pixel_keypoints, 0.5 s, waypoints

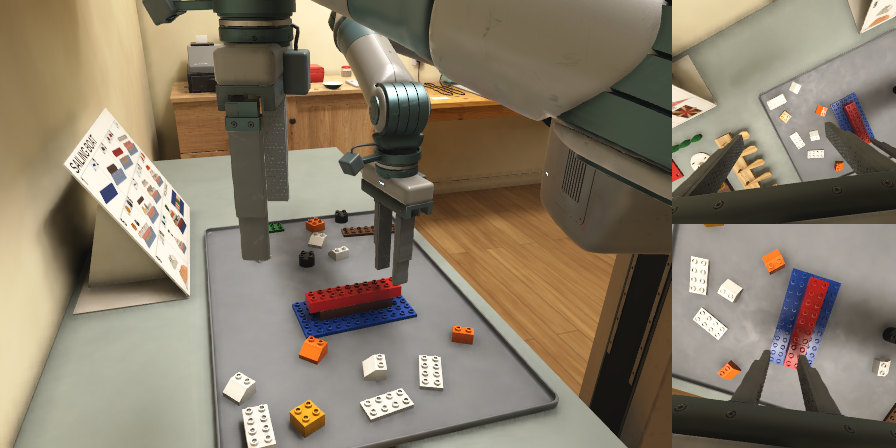R 89 72 800, 0 91 42, -44 -38 81, 43. L -69 -9 500, 0 91 42, 4 -42 91, 128. Camera 1295, 0 -91 -42

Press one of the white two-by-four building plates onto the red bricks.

R593523355609642382565629347 L423308498
